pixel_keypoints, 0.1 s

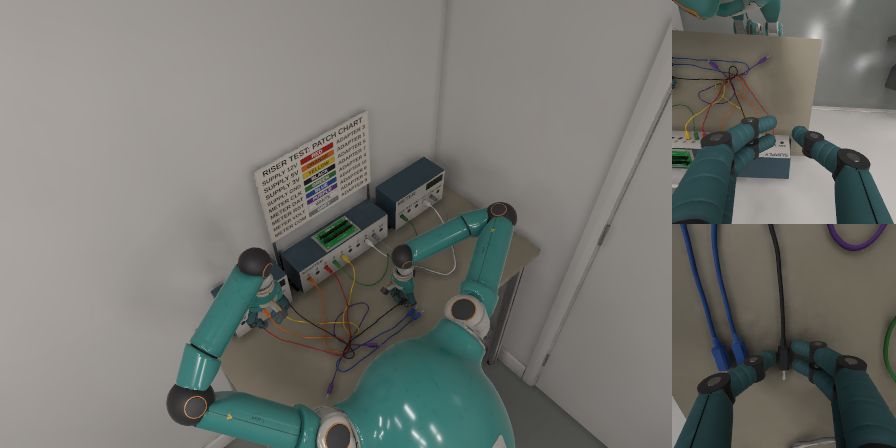R 220 251 1704, 9 66 75, -58 -57 57, 16, tips 0 -18 145, 12 16 147, -12 16 147. L -162 236 1274, 4 64 76, -78 50 -38, 16, tips 0 17 145, 12 -16 146, -12 -17 147. Base. Camera 2305, -8 -67 -74

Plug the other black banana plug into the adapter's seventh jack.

R566581502568617504563609500t500505500i500495500m500495500 L427602500t500500500i500500500m500500499 B500500500
